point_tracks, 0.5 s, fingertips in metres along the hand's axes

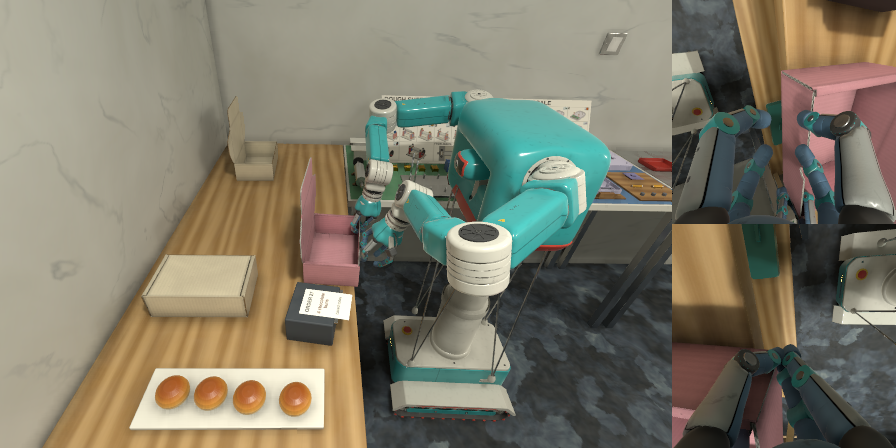R 85 16 1123, -19 78 59, 63 56 -53, 0, tips 0 -7 123, 8 0 128, 0 -1 125, -23 0 121. L 95 86 928, -41 69 60, -71 17 -68, 37, tips 0 25 123, 25 0 123, 0 -25 123, -25 0 123. Base. Camera 692, 3 -81 -59
0: (369.8, 197.8, 1.052)
1: (358.6, 226.1, 1.129)
2: (362.7, 229.5, 1.118)
3 thumb: (0.000, -0.007, 0.123)
4 index: (0.008, 0.000, 0.128)
5 middle: (0.000, -0.001, 0.125)
6 ring: (-0.023, 0.000, 0.121)
10: (392.3, 224.2, 0.856)
11: (363.2, 257.0, 0.909)
12: (376.6, 252.0, 0.948)
13 thumb: (0.000, 0.025, 0.123)
14 index: (0.025, 0.000, 0.123)
15 middle: (0.000, -0.025, 0.123)
16 ring: (-0.025, 0.000, 0.123)
base: (0.000, 0.000, 0.000)

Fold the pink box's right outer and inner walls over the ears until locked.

0: (364.1, 194.9, 1.066)
1: (353.3, 223.2, 1.142)
2: (357.4, 226.5, 1.131)
3 thumb: (0.000, 0.002, 0.118)
4 index: (-0.015, 0.000, 0.117)
5 middle: (0.000, -0.016, 0.116)
6 ring: (-0.020, 0.000, 0.120)
10: (385.4, 228.7, 0.889)
11: (356.4, 260.8, 0.934)
12: (368.8, 256.3, 0.976)
